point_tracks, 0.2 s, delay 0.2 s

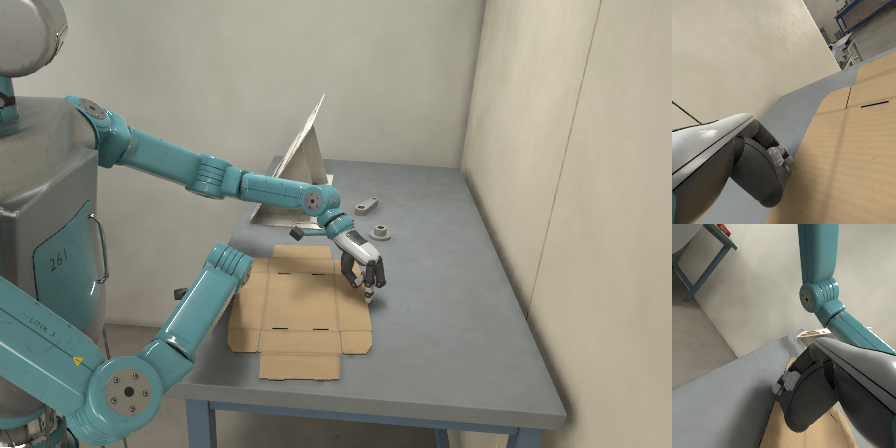R -208 142 1113, 0 72 69, -15 -69 71, 0, tips 21 44 80, 17 47 124, 6 44 74. L 61 148 1134, 11 97 21, -78 -5 63, 0, tips 21 -45 80, 16 -55 126, 6 -44 74. Base. Camera 618, 5 -91 -42
0: (223.5, 253.1, 1.029)
1: (231.7, 297.7, 1.106)
2: (231.6, 290.0, 1.120)
3: (0.021, 0.044, 0.080)
4: (0.017, 0.047, 0.124)
5: (0.006, 0.044, 0.074)
10: (358.8, 238.5, 1.108)
11: (361.0, 294.4, 1.140)
12: (368.9, 295.6, 1.128)
13: (0.021, -0.045, 0.080)
14: (0.016, -0.055, 0.126)
15: (0.006, -0.044, 0.074)
base: (0.000, 0.000, 0.000)

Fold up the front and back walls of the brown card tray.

0: (206.2, 254.1, 1.027)
1: (233.7, 295.3, 1.102)
2: (232.7, 288.0, 1.117)
4: (0.016, 0.049, 0.125)
10: (376.0, 237.3, 1.108)
11: (359.5, 291.7, 1.136)
12: (367.7, 295.0, 1.126)
13: (0.021, -0.045, 0.081)
14: (0.017, -0.047, 0.124)
